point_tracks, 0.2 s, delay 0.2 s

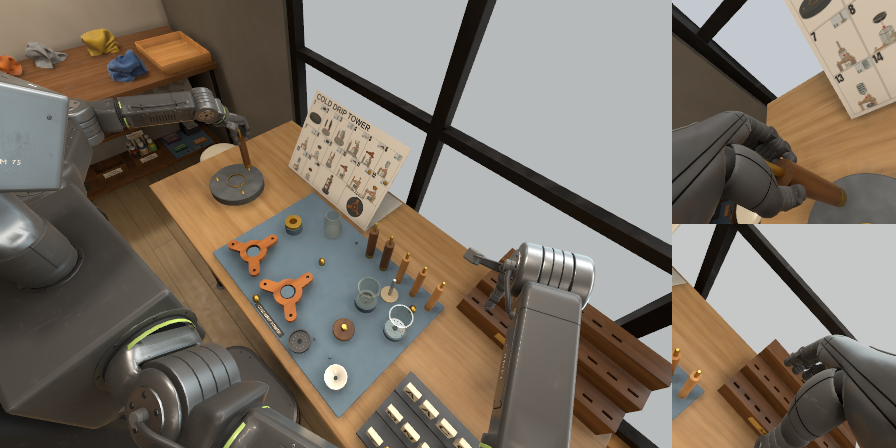R 291 107 545, -3 62 78, 65 -58 49, 81, tips 13 -10 103, 18 89 104, 3 90 105, -11 90 102, -24 88 86. L -319 -283 1046, -3 62 78, -44 70 -57, 19, tips 13 -23 104, 20 -54 105, 4 -55 105, -9 -36 47, -18 -35 43. Base. Camera 820, 3 -62 -78
0: (537.8, 245.2, 0.451)
1: (488.9, 304.1, 0.520)
2: (511.5, 265.5, 0.569)
3: (0.013, -0.010, 0.103)
4: (0.018, 0.089, 0.104)
5: (0.003, 0.090, 0.105)
6: (-0.011, 0.090, 0.102)
7: (-0.024, 0.088, 0.086)
10: (232.3, 106.5, 0.952)
11: (236.7, 142.2, 1.035)
12: (243.8, 135.9, 1.057)
13: (0.013, -0.023, 0.104)
14: (0.020, -0.054, 0.105)
15: (0.004, -0.055, 0.105)
16: (-0.009, -0.036, 0.047)
17: (-0.018, -0.035, 0.043)
base: (0.000, 0.000, 0.000)

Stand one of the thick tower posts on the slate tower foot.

0: (537.9, 245.3, 0.451)
1: (488.9, 304.2, 0.520)
2: (511.5, 265.5, 0.569)
10: (233.2, 109.7, 0.960)
11: (238.9, 143.6, 1.047)
12: (243.2, 139.8, 1.061)
13: (0.014, -0.038, 0.100)
14: (0.020, -0.049, 0.103)
15: (0.004, -0.047, 0.102)
17: (-0.018, -0.034, 0.043)
